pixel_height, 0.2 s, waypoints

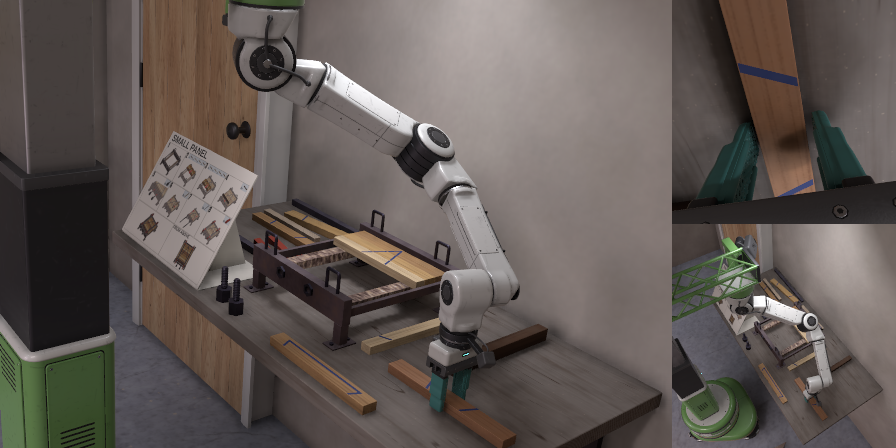R 281 827 1324, 0 100 0, -78 0 -62, 47. Base. Camera 842, 3 35 94, 100 -8 0

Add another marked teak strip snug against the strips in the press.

R446398015500500500460 B500500500
